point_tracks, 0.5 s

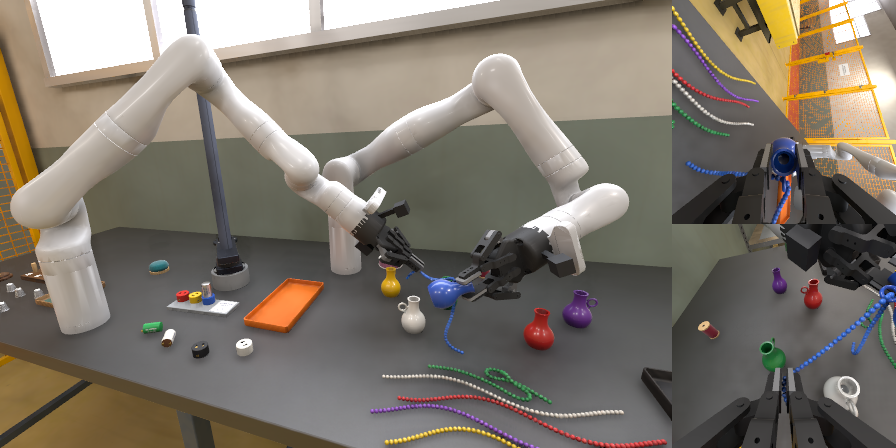R 167 82 690, 78 62 4, -31 44 -84, 5. L 230 99 529, -86 43 -27, -39 -90 -20, 24. Camera 397, -5 -96 -28
0: (368.7, 226.4, 0.685)
1: (412.1, 257.6, 0.700)
2: (410.9, 263.7, 0.679)
10: (523.2, 249.7, 0.561)
11: (468.7, 270.9, 0.525)
12: (476.5, 293.3, 0.533)

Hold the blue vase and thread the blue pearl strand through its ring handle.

0: (369.3, 245.1, 0.694)
1: (412.8, 271.8, 0.721)
2: (410.2, 286.2, 0.675)
10: (523.1, 249.4, 0.561)
11: (470.9, 276.7, 0.527)
12: (474.4, 287.0, 0.531)
